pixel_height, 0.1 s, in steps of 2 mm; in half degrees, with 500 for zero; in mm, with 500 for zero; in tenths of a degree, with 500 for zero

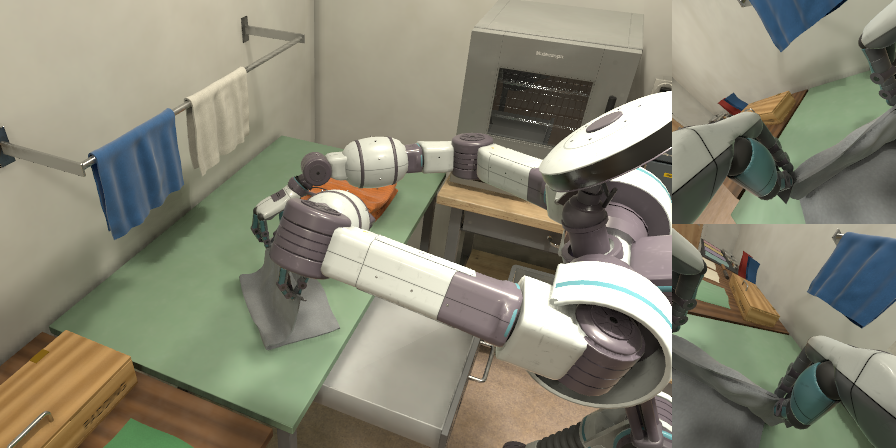R -181 982 1322, -18 98 -6, -91 -19 -36, 1, tips 21 39 154, 29 61 154, 8 60 154. L -97 984 1114, -17 98 -7, 92 18 36, 0, tips 20 -46 153, 30 -63 155, 6 -62 154. Base. Camera 1938, 1 57 82, 100 -1 0

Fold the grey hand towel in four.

R276245465500501501499t504533488i499480491m499491495 L302294464500500501500t505469487i498521490m501509495 B500500500
